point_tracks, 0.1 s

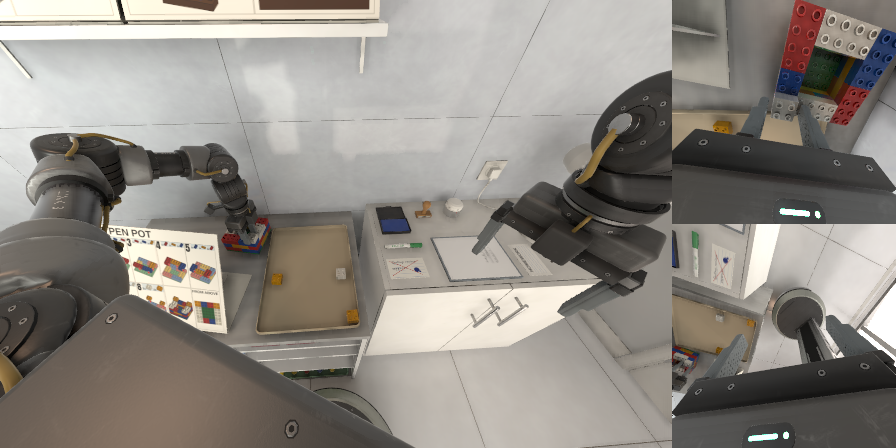R 263 70 319, 0 69 73, 60 58 -55, 110. L -299 40 779, 0 68 73, 14 -72 68, 42. Base. Camera 685, 0 -68 -73
0: (589.6, 211.4, 0.232)
1: (476.8, 243.3, 0.355)
2: (573.8, 308.6, 0.283)
10: (238.1, 209.3, 0.691)
11: (252.5, 227.7, 0.800)
12: (245.4, 241.4, 0.758)
base: (0.000, 0.000, 0.000)

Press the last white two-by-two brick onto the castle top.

0: (589.9, 211.6, 0.232)
1: (476.9, 243.5, 0.355)
2: (574.0, 308.8, 0.283)
10: (238.0, 205.1, 0.677)
11: (252.7, 224.5, 0.786)
12: (245.4, 238.2, 0.743)
